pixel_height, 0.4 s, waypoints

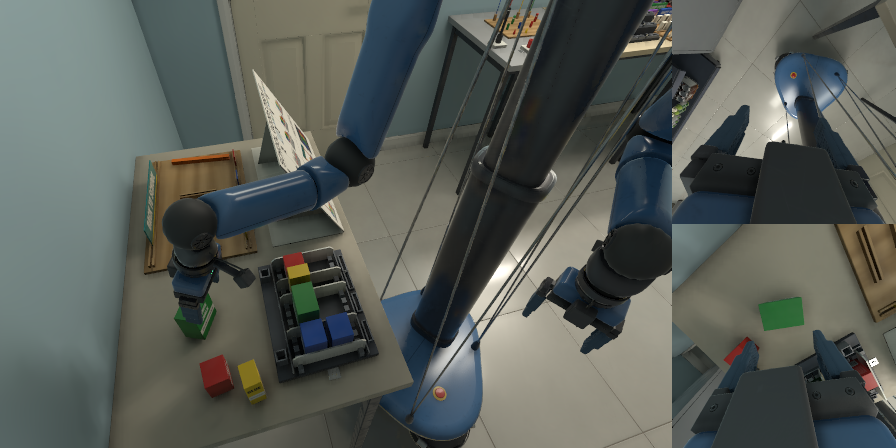R -236 630 357, -16 99 3, 13 -1 99, 79. L 416 609 295, 0 100 0, -76 0 65, 94. Base. Camera 762, 2 76 66, 100 -3 0

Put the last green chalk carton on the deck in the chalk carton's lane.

R187296121500502500500 L557325153 B500500500
